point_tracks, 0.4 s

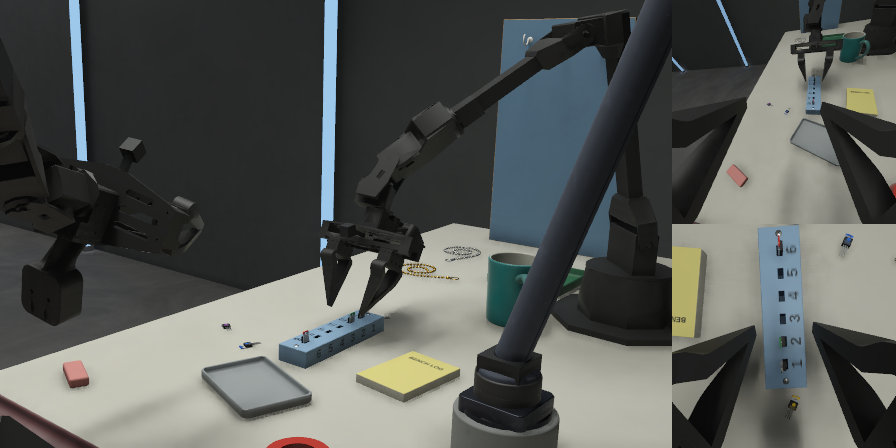R 17 106 995, -31 93 -18, -80 -16 59, 51. L -170 -5 747, 35 15 92, 86 34 -39, 66. Camera 367, 2 -98 -21
0: (374.7, 218.8, 1.016)
1: (369.4, 307.4, 0.975)
2: (327.3, 296.0, 1.016)
10: (89.2, 195.5, 0.637)
11: (200.8, 232.2, 0.731)
12: (135.5, 203.7, 0.764)

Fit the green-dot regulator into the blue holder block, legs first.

0: (381.7, 222.5, 1.026)
1: (375.6, 310.3, 0.984)
2: (334.1, 298.5, 1.026)
10: (89.2, 195.4, 0.637)
11: (200.8, 232.2, 0.731)
12: (135.5, 203.7, 0.764)
